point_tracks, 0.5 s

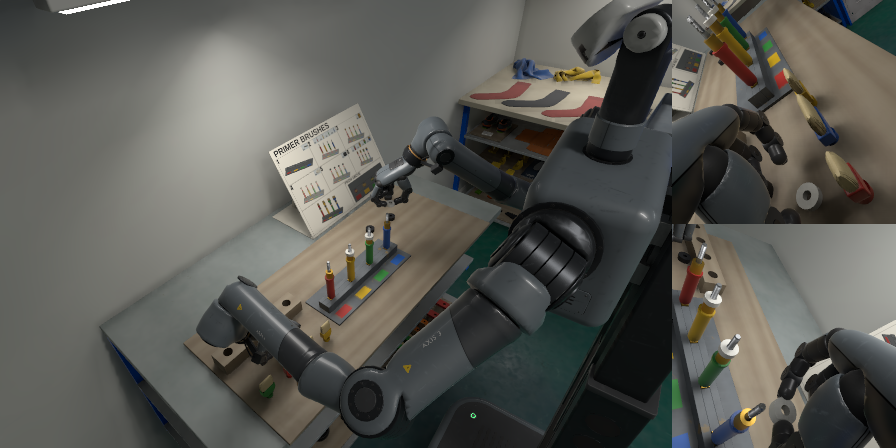R 145 -53 1154, 5 78 63, -100 4 4, 8, tips 17 29 107, 25 62 109, 6 44 66, -13 41 59. L -133 290 991, 7 77 63, -59 54 -60, 24, tips 17 -19 108, 26 -74 109, 6 -44 74, -13 -40 67. Camera 875, -6 -78 -63
0: (390.0, 165.3, 1.079)
1: (393.8, 203.3, 1.154)
2: (383.5, 203.7, 1.155)
3: (0.017, 0.029, 0.107)
4: (0.025, 0.062, 0.109)
5: (0.006, 0.044, 0.066)
6: (-0.013, 0.041, 0.059)
10: (269.3, 315.0, 0.915)
11: (271.4, 354.7, 0.978)
12: (284.0, 341.1, 1.004)
13: (0.017, -0.019, 0.108)
14: (0.026, -0.074, 0.109)
15: (0.006, -0.044, 0.074)
16: (-0.013, -0.040, 0.067)

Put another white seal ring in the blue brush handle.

0: (386.7, 167.5, 1.071)
1: (389.4, 205.7, 1.146)
2: (381.9, 205.9, 1.147)
3: (0.018, 0.031, 0.106)
4: (0.025, 0.058, 0.107)
5: (0.006, 0.044, 0.065)
6: (-0.013, 0.041, 0.058)
10: (269.6, 314.9, 0.915)
11: (271.5, 354.7, 0.978)
12: (284.2, 341.1, 1.004)
13: (0.017, -0.018, 0.108)
15: (0.006, -0.044, 0.075)
